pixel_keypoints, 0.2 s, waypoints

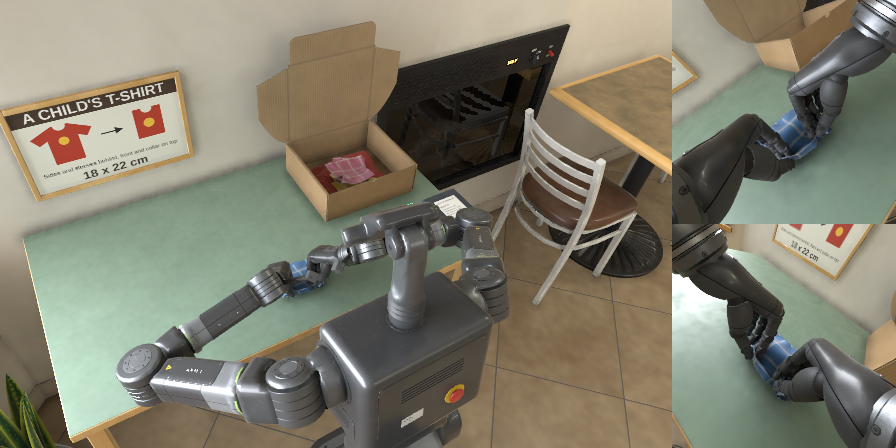R -58 153 1448, -26 77 59, -78 -52 34, 0, tips 16 41 125, 23 51 126, 4 49 125, -12 46 121, -28 49 110. L -120 174 1424, 18 60 78, 15 77 -62, 0, tips 16 -37 125, 21 -51 126, 4 -53 126, -13 -48 122, -28 -49 109. Base. Camera 1157, 4 -70 -71

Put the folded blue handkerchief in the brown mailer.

R489535501480588501475582501t501520492i497488495m501496497l500500500 L442561501454605499454592503t501478492i499512495m500506497r500500500l500499500 B500500500
